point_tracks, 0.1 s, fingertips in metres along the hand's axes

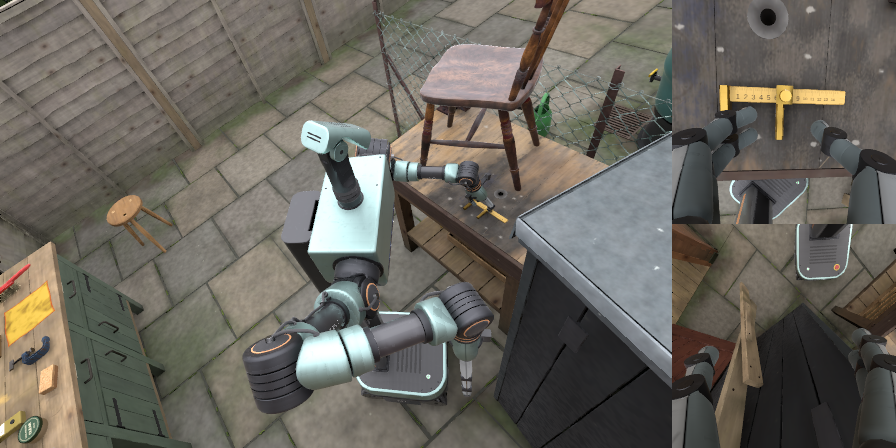R 278 279 796, 28 58 77, 15 -81 56, 126, tips 0 -75 146, 12 74 147, -12 74 147. L 593 -75 1495, 52 45 73, 53 51 -68, 53, tips 0 35 146, 12 -34 147, -12 -34 147. Camera 1334, -28 -58 -77
0: (463.8, 333.0, 0.704)
1: (465.8, 388.7, 0.755)
2: (462.8, 319.9, 0.837)
3 thumb: (0.000, -0.075, 0.146)
4 index: (0.012, 0.074, 0.147)
5 middle: (-0.012, 0.074, 0.147)
10: (474.5, 189.1, 1.408)
11: (488.9, 208.7, 1.471)
12: (474.6, 200.2, 1.520)
13 thumb: (0.000, 0.035, 0.146)
14 index: (0.012, -0.034, 0.147)
15 middle: (-0.012, -0.034, 0.147)

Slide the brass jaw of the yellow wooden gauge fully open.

0: (463.7, 333.0, 0.704)
1: (465.8, 388.7, 0.755)
2: (462.8, 319.9, 0.837)
10: (474.6, 189.0, 1.409)
11: (487.9, 208.2, 1.475)
12: (475.3, 200.7, 1.518)
13 thumb: (0.000, 0.027, 0.146)
14 index: (0.012, -0.026, 0.147)
15 middle: (-0.012, -0.026, 0.147)
